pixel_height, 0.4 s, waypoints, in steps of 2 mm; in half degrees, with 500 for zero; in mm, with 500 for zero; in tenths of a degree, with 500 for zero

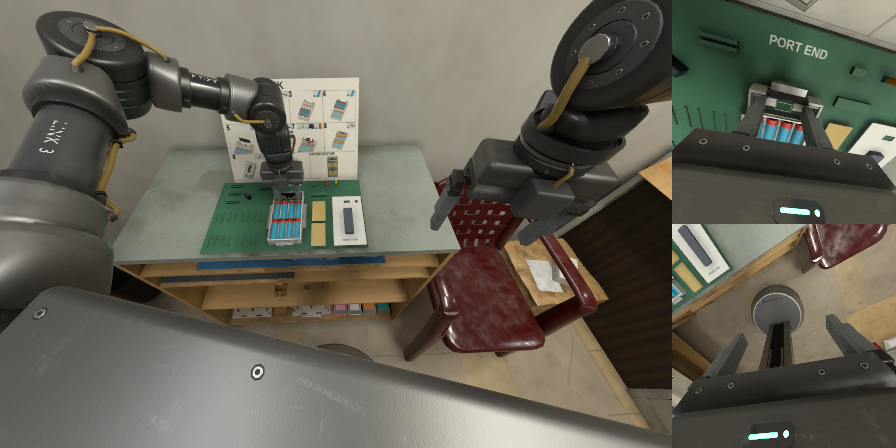R 203 258 177, 0 100 0, 98 0 -21, 110. L -147 518 474, 0 100 0, 100 0 5, 49. Base. Camera 1430, 0 81 58, 100 0 0

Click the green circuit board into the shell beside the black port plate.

R480226586 L287193463500500500515 B500500500
